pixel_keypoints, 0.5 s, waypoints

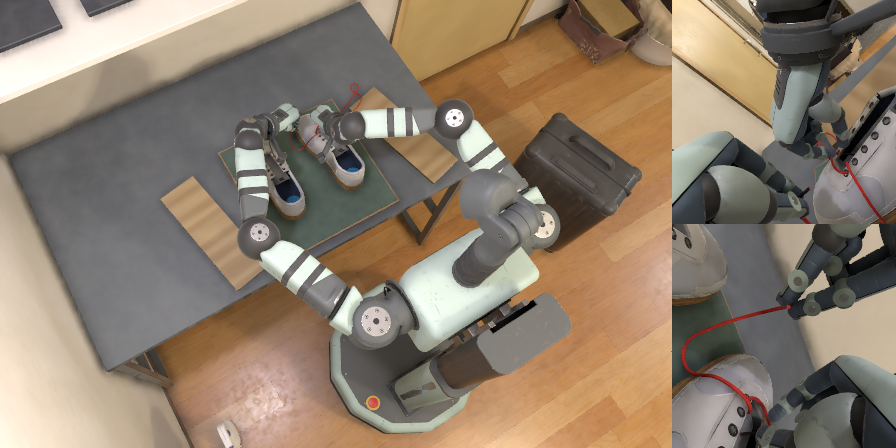R -33 -265 1582, 10 13 99, -65 -74 17, 0, tips 13 31 104, 13 49 105, 5 37 62, -8 34 55. L -110 -258 1527, 14 14 98, -61 79 -2, 0, tips 11 -35 106, 14 -45 106, 5 -38 54, -8 -36 48. Base. Camera 2260, 6 -35 -94

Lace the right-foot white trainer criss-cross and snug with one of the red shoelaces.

R475352508491364505483354506t500498500i500500501m500499501r500500500 L448331500455360500461347500t502488496i502510497m500500500r500500500 B500500500
